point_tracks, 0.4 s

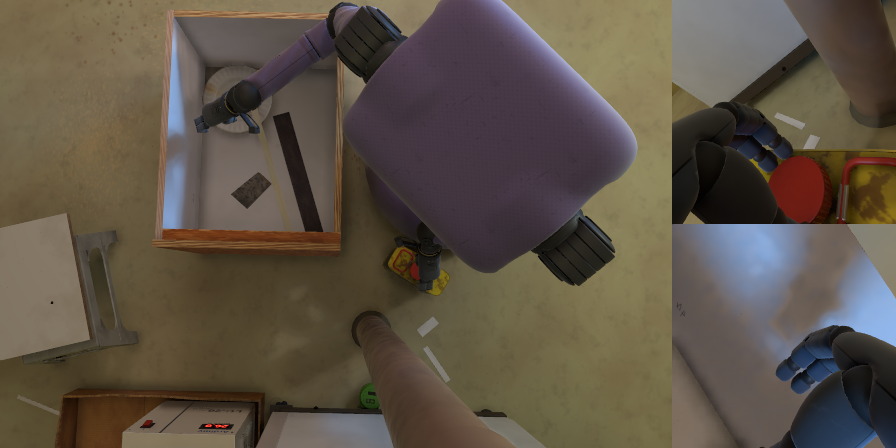R -323 -277 1478, -11 -3 99, -96 25 -10, 63, tips 17 1 106, 26 80 107, 7 80 107. L 246 136 1566, 0 9 100, -19 -98 8, 58, tips 17 -3 105, 26 -77 107, 7 -77 107. Camera 1787, 0 -9 -100
0: (212.0, 114.5, 1.359)
1: (232.1, 118.4, 1.482)
2: (202.4, 125.6, 1.474)
3: (0.017, 0.001, 0.106)
4: (0.026, 0.080, 0.107)
5: (0.007, 0.080, 0.107)
10: (426.5, 269.8, 1.446)
11: (416.9, 256.5, 1.569)
12: (422.4, 283.1, 1.562)
13: (0.017, -0.003, 0.105)
14: (0.026, -0.077, 0.107)
15: (0.007, -0.077, 0.107)

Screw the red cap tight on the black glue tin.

0: (212.1, 114.6, 1.359)
1: (232.2, 118.5, 1.483)
2: (202.5, 125.7, 1.475)
4: (0.026, 0.079, 0.106)
5: (0.007, 0.079, 0.106)
10: (425.9, 269.4, 1.449)
11: (414.3, 256.7, 1.572)
12: (424.1, 282.2, 1.566)
